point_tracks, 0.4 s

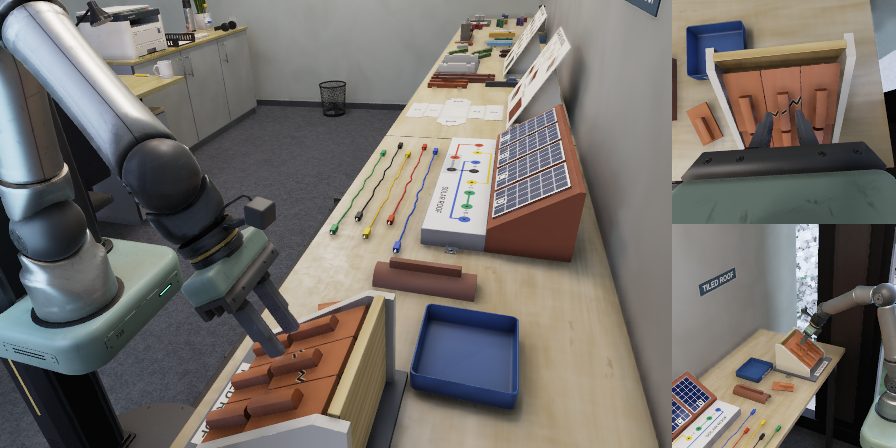R -65 130 557, 52 81 28, -32 49 -81, 31. Camera 542, -6 -87 -49
0: (219.7, 252.8, 0.524)
1: (288.3, 319.2, 0.578)
2: (270.2, 348.8, 0.536)

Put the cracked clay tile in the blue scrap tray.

0: (228.2, 262.5, 0.527)
1: (295.7, 327.6, 0.582)
2: (278.2, 357.6, 0.540)
